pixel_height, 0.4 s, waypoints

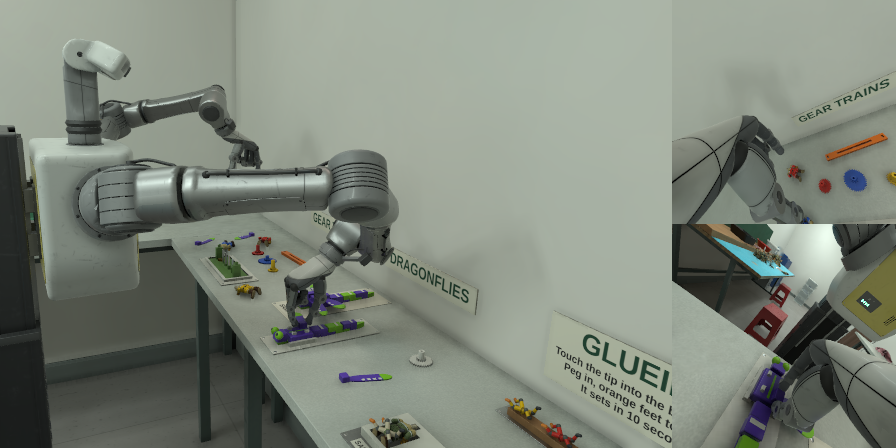R -55 504 1104, -6 100 -2, -90 -6 -43, 7, tips 16 35 133, 17 68 135, 7 48 68, -11 46 60. L -275 272 1671, 0 100 -1, -70 -1 -72, 51, tips 11 -4 134, 16 -95 136, 6 -47 80, -11 -44 72. Base. Camera 545, 1 25 97, 100 -4 0

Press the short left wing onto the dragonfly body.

R301313055500500500517t498486501i500513500m500499508r500497507 L247187214501447500479t503485500i500515500m500499501r500500500 B500500500
